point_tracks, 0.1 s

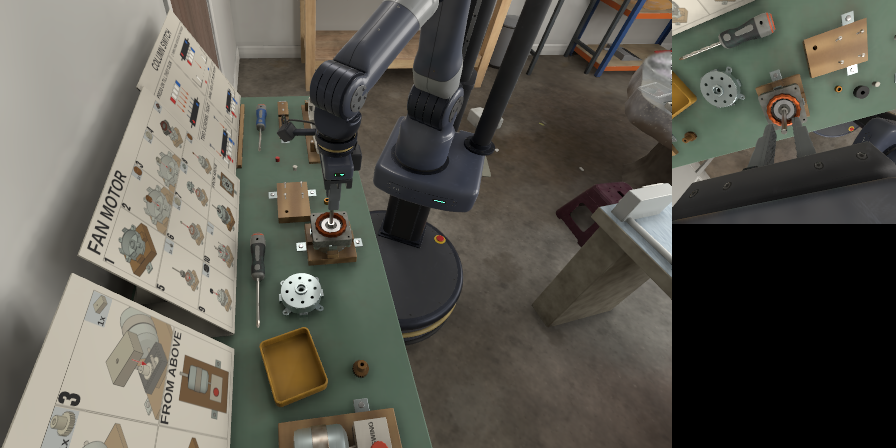R -6 -51 720, -5 66 75, -13 -74 66, 25. Base. Camera 652, 5 -66 -75
0: (334.6, 145.9, 0.631)
1: (333.1, 205.0, 0.705)
2: (330.3, 188.6, 0.735)
base: (0.000, 0.000, 0.000)

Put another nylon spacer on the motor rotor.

0: (335.5, 130.6, 0.609)
1: (333.9, 193.3, 0.684)
2: (330.9, 176.8, 0.714)
